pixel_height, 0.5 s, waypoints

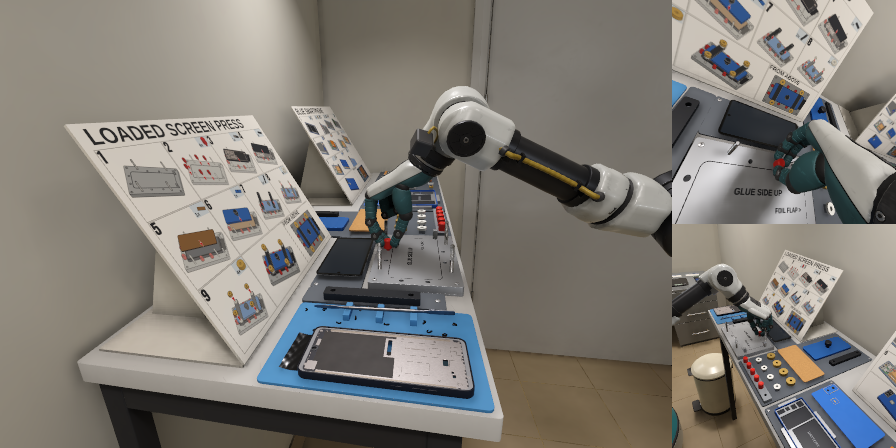R 79 211 557, 0 100 0, -84 0 55, 5, tips 15 37 124, 24 58 125, 6 56 125, -10 43 56, -22 41 51. Base. Camera 240, -2 31 95, 100 6 0

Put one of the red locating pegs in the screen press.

R388240025500500500499t500499500i500501500m500501500r500500500l501500500 B500500500
